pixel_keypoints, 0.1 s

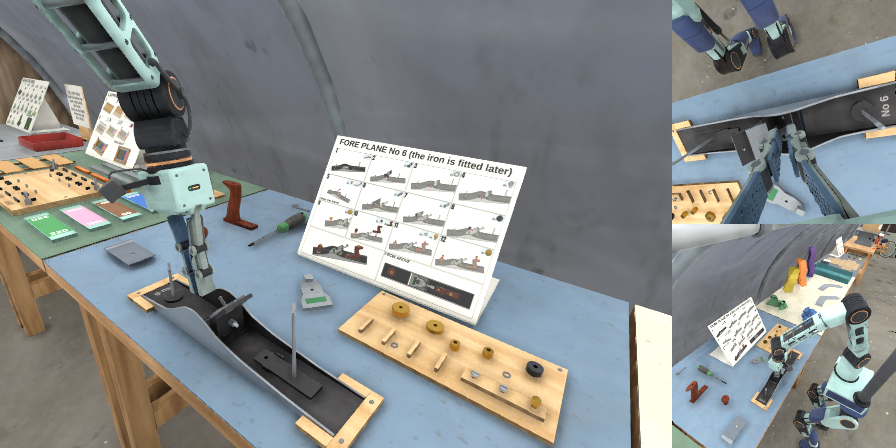R -217 90 579, 13 95 28, -79 -6 61, 10. Base. Camera 423, 4 -91 -41

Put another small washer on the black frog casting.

R344480494367590497357585492 B500500500
